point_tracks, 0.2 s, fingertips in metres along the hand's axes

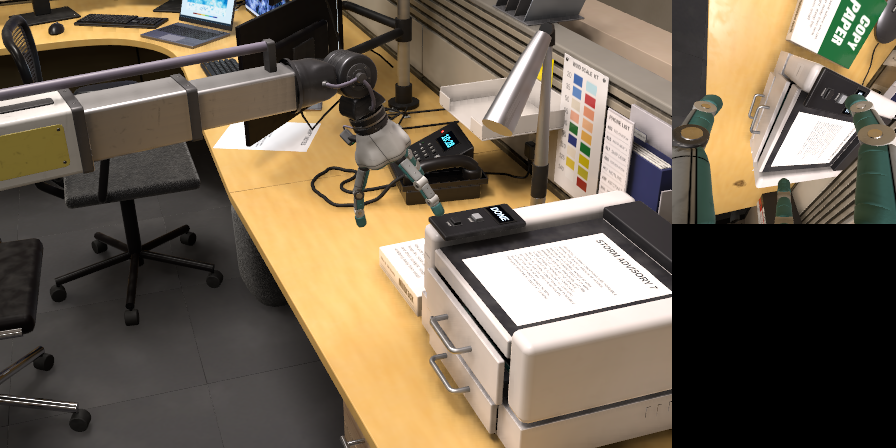R 117 -41 1509, 40 78 48, 91 -41 -7, 142, tips 0 -82 147, 71 41 147, -71 41 147. Camera 1019, -4 -88 -47
0: (377.6, 139.9, 1.452)
1: (360.5, 218.4, 1.515)
2: (448.0, 178.7, 1.503)
3 thumb: (0.000, -0.082, 0.147)
4 index: (0.071, 0.041, 0.147)
5 middle: (-0.071, 0.041, 0.147)

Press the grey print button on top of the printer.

done
